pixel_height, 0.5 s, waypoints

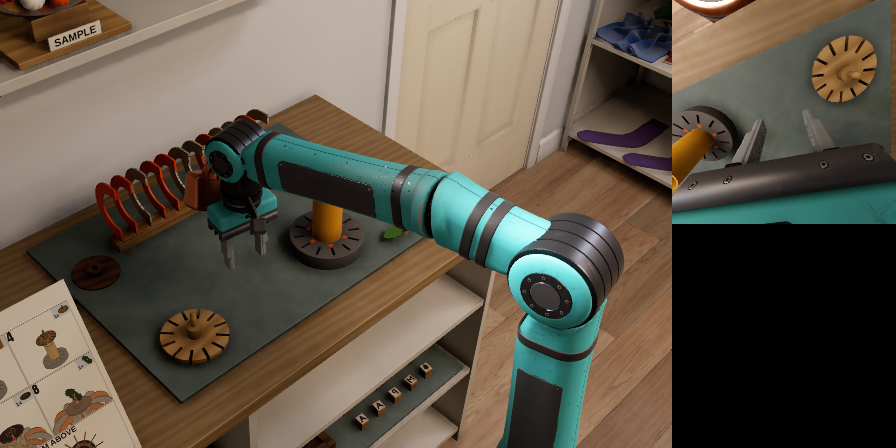R -127 1044 1121, 1 100 0, -81 1 -59, 52. Base. Camera 1176, 2 65 76, 100 -3 0

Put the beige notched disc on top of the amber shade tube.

R190303101499500501500 B500500500
